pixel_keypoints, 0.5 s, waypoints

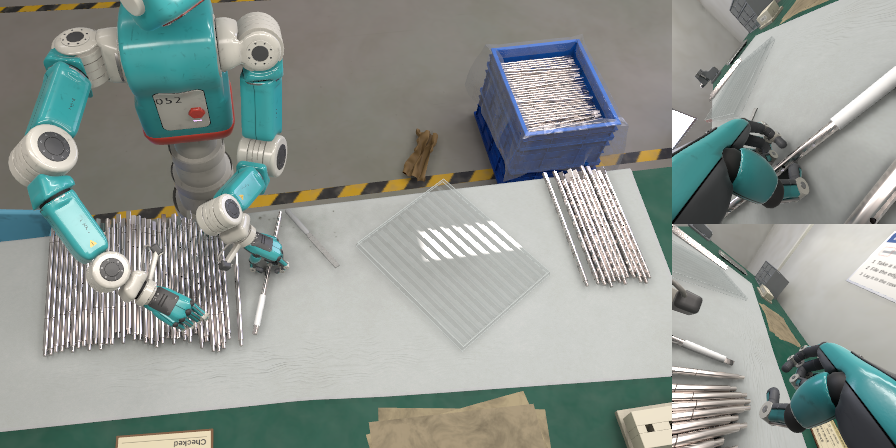R -227 150 1186, 40 46 79, 80 24 -55, 11, tips 11 16 72, 11 46 73, 4 29 50, -7 26 44, -14 26 39. L -123 89 1332, -2 66 75, -100 -3 -1, 11, tips 11 -16 72, 11 -46 73, 4 -29 49, -7 -27 43, -14 -25 39. Camera 1181, 2 -53 -84

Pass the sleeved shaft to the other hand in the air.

R328584504362622505376630506i500499501m500499500r500500500l499500500 L445463466442538464459540461t500500500m500500500r500500500l500500500
